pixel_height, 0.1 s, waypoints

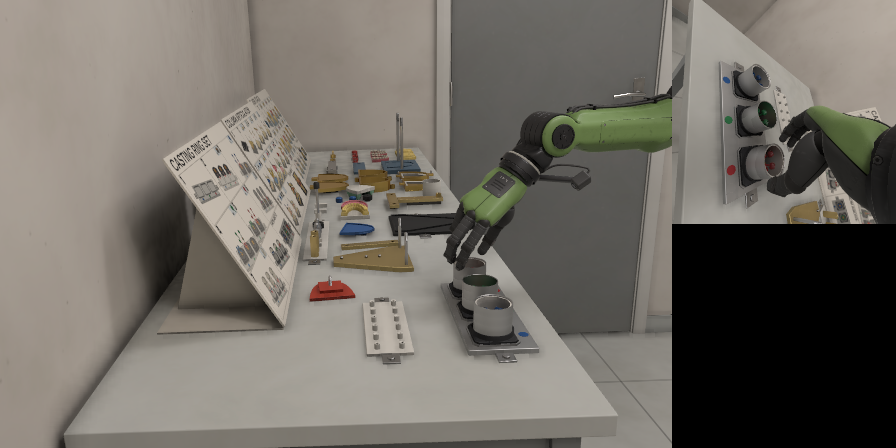R 201 331 917, -30 91 29, -72 -1 -70, 58, tips 15 10 124, 24 83 125, 6 83 125, -10 41 62. Base. Camera 406, -1 28 96, 100 4 0

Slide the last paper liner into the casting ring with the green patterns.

R468245086500500500501t500500500i500500500m500500500r500499503 B499500500
